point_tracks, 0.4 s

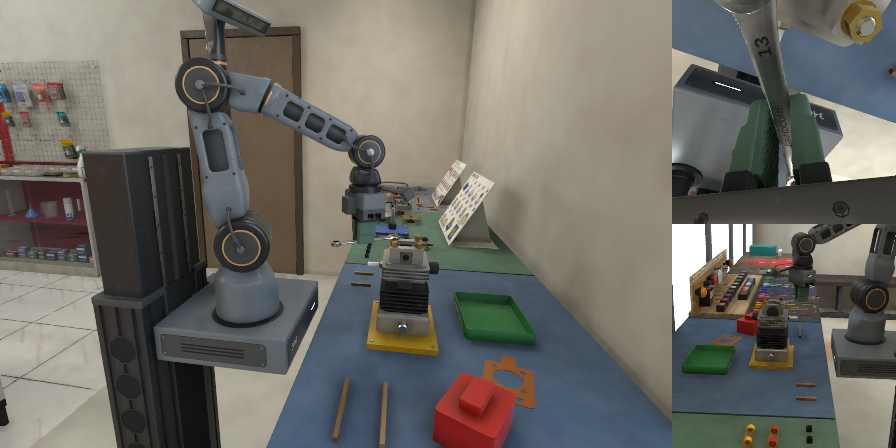R 61 29 820, -1 97 24, 39 22 -89, 13. Base. Camera 456, 1 -97 -25
0: (364.0, 182.5, 0.792)
1: (359.2, 234.2, 0.835)
2: (365.8, 237.9, 0.806)
base: (0.000, 0.000, 0.000)

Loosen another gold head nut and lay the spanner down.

0: (358.3, 176.6, 0.779)
1: (355.1, 230.1, 0.817)
2: (359.1, 232.3, 0.799)
